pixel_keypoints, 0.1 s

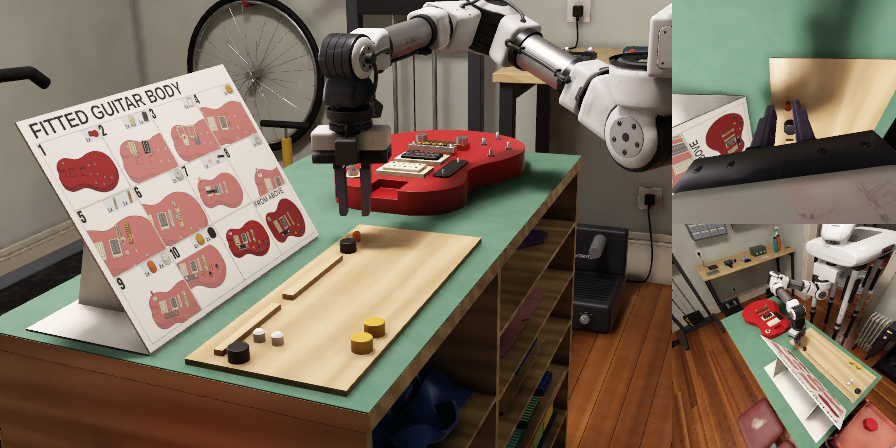R 28 -26 1297, 5 94 33, 98 2 -21, 23. Base. Camera 1335, -5 -94 -32

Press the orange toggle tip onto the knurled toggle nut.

R515372493504489492532489493 B500500500
